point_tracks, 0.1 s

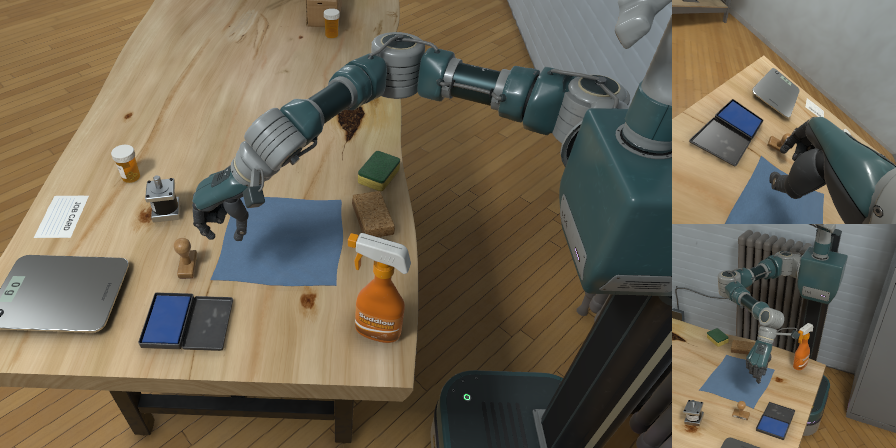R -195 17 972, 0 70 71, -100 -4 5, 19, tips 15 22 124, 15 69 125, 6 43 74, -10 40 67, -21 39 59. Camera 841, 0 -70 -71
0: (211.3, 180.3, 0.887)
1: (233.5, 233.3, 0.971)
2: (211.3, 232.3, 0.973)
3: (0.015, 0.022, 0.124)
4: (0.015, 0.069, 0.125)
5: (0.006, 0.043, 0.074)
6: (-0.010, 0.040, 0.067)
7: (-0.021, 0.039, 0.059)

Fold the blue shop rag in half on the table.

0: (212.7, 196.7, 0.927)
1: (231.0, 246.2, 1.012)
2: (214.8, 245.4, 1.013)
3: (0.016, 0.033, 0.122)
4: (0.017, 0.055, 0.122)
5: (0.006, 0.043, 0.073)
6: (-0.010, 0.041, 0.064)
7: (-0.021, 0.039, 0.058)
